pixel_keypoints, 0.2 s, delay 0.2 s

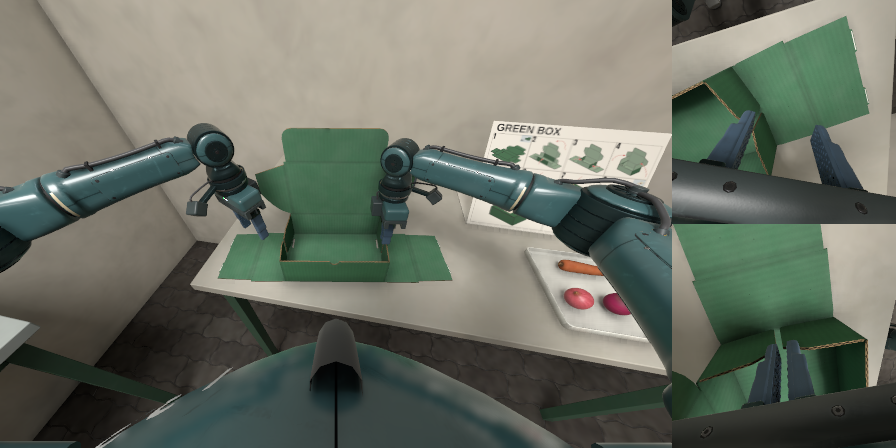R 125 33 566, 0 78 63, 0 63 -78, 8. L -195 9 535, 10 69 71, -79 -38 48, 59. Base. Head 0 45. Camera 504, 0 -71 -71

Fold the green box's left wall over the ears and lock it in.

R555463515546515517549529507 L372469618381521572405525618 B500500500
